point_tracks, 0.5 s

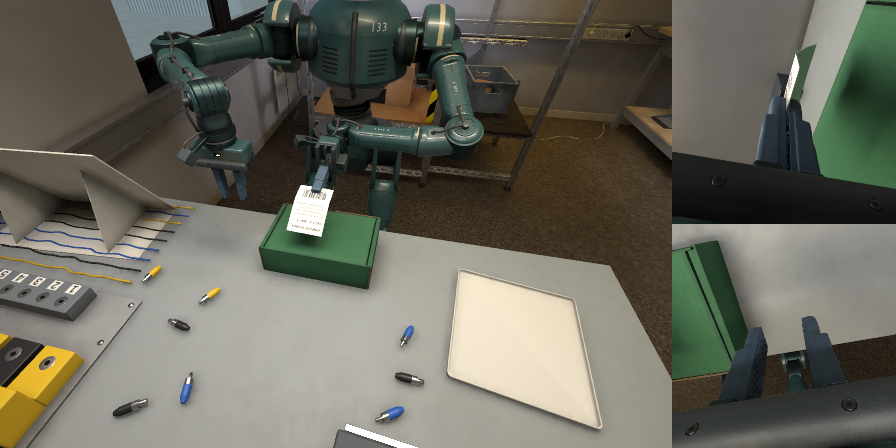R -227 -71 696, 0 74 67, -98 -13 15, 30. L -41 -76 691, -24 77 -60, 2 62 79, 0. Base. Camera 581, 0 -74 -68
0: (219.4, 141.7, 0.616)
1: (243.5, 192.5, 0.692)
2: (222.5, 190.0, 0.700)
10: (329.8, 154.1, 0.763)
11: (316.5, 191.8, 0.699)
12: (315.9, 185.4, 0.683)
base: (0.000, 0.000, 0.000)

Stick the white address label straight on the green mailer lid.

0: (218.9, 143.4, 0.615)
1: (243.2, 194.0, 0.692)
2: (222.2, 191.4, 0.699)
10: (329.5, 155.2, 0.761)
11: (316.3, 193.2, 0.698)
12: (315.6, 186.8, 0.682)
base: (-0.001, 0.000, 0.003)
